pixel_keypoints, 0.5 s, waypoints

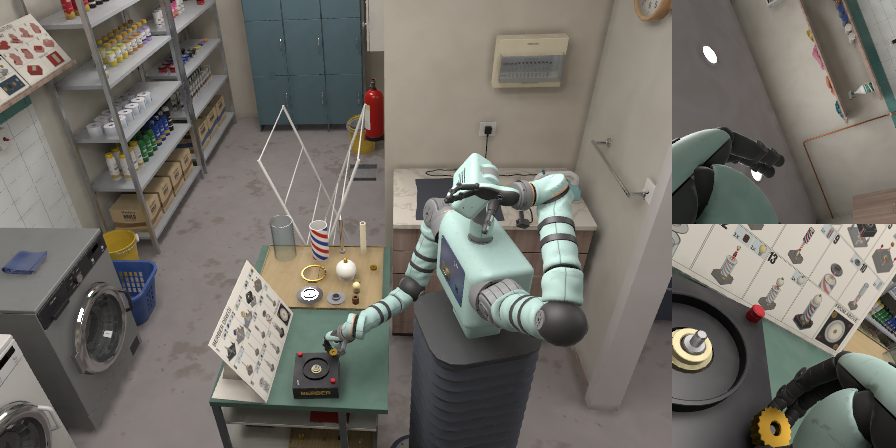R -7 443 1826, 6 82 57, -76 -34 56, 23, tips 13 21 104, 20 57 105, 5 56 105. L 274 -21 1106, -69 59 -41, 71 66 -24, 81, tips 13 10 103, 18 -89 104, 3 -90 105. Base. Camera 2340, -6 -82 -57

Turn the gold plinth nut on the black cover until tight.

R495654499503696497491685500t500498500i500502501m500503500 L660436501647508500610460501t500500500i500500500 B500500500
